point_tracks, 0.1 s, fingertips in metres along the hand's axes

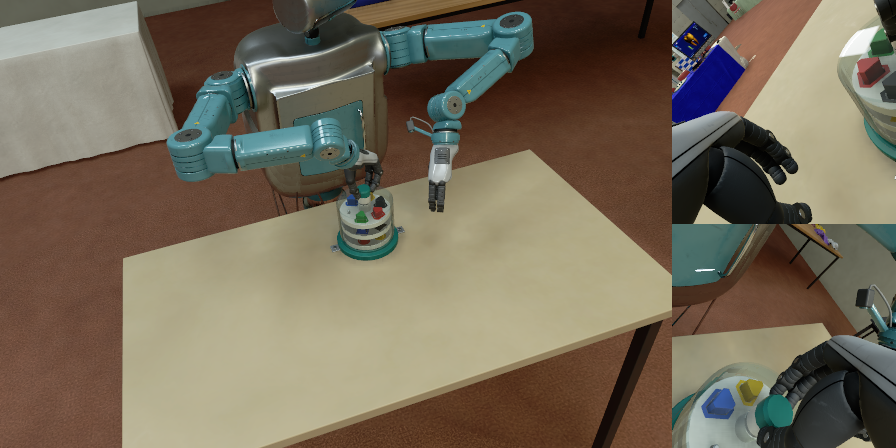R 66 -82 1314, 10 77 63, 71 -51 50, 26, tips 14 25 124, 24 67 125, 6 65 124. L 244 -55 1329, 10 76 64, 17 -64 75, 29, tips 15 -24 124, 24 -69 125, 7 -69 125. Base. Camera 941, -10 -76 -64
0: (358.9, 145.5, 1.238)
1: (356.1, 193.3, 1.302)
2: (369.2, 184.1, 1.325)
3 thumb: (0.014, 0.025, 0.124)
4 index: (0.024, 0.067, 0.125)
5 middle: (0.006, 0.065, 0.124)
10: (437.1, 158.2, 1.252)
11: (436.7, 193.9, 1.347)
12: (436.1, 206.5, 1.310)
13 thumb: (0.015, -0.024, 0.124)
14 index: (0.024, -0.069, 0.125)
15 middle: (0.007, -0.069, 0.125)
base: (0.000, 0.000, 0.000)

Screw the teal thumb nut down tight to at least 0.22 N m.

0: (359.5, 145.0, 1.237)
1: (357.3, 190.1, 1.310)
2: (369.0, 186.4, 1.317)
3 thumb: (0.018, 0.052, 0.115)
4 index: (0.022, 0.055, 0.121)
5 middle: (0.006, 0.054, 0.120)
10: (437.1, 158.1, 1.252)
11: (436.7, 193.7, 1.347)
12: (436.1, 206.4, 1.310)
13 thumb: (0.015, -0.025, 0.124)
